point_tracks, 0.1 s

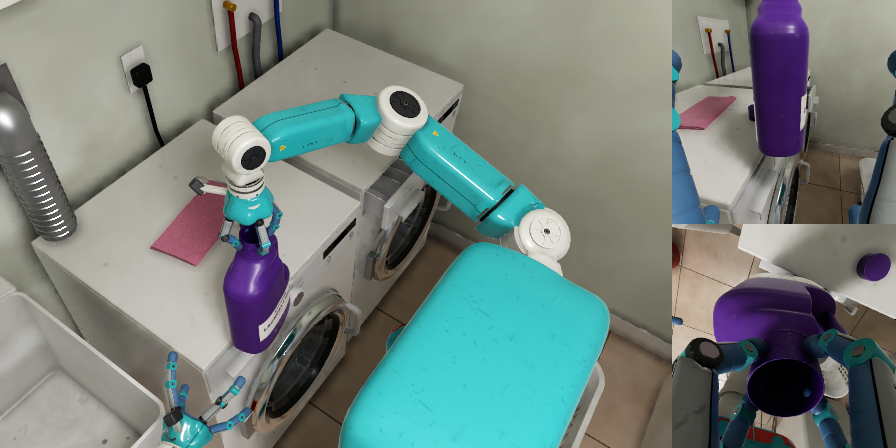R -147 24 1037, -3 67 75, 84 -39 38, 44, tips 0 -27 123, 29 0 123, 0 31 123, -29 0 123. L -215 275 1025, 34 -71 62, 69 -26 -67, 126, tips 0 88 113, 88 0 114, 0 -88 114, -88 0 114. Camera 1983, 4 -65 -76
0: (245.9, 188.6, 0.947)
1: (235.2, 244.1, 1.025)
2: (267.8, 229.8, 1.049)
3: (0.000, -0.027, 0.123)
4: (0.029, 0.000, 0.123)
5: (0.000, 0.031, 0.123)
6: (-0.029, 0.000, 0.123)
10: (177.0, 445.6, 0.951)
11: (235.9, 377.3, 0.976)
12: (189.8, 384.0, 1.074)
13: (0.000, 0.088, 0.113)
14: (0.088, 0.000, 0.114)
15: (0.000, -0.088, 0.114)
16: (-0.088, 0.000, 0.114)

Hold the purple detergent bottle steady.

0: (238.7, 208.2, 0.923)
1: (232.6, 262.2, 1.003)
2: (258.0, 249.7, 1.022)
3: (0.000, -0.001, 0.108)
4: (-0.007, 0.000, 0.102)
5: (0.000, -0.007, 0.101)
6: (0.007, 0.000, 0.102)
10: (177.4, 445.8, 0.951)
11: (236.4, 377.5, 0.976)
12: (190.1, 384.1, 1.074)
13: (0.000, 0.088, 0.114)
14: (0.087, 0.000, 0.114)
15: (0.000, -0.087, 0.114)
16: (-0.087, 0.000, 0.114)
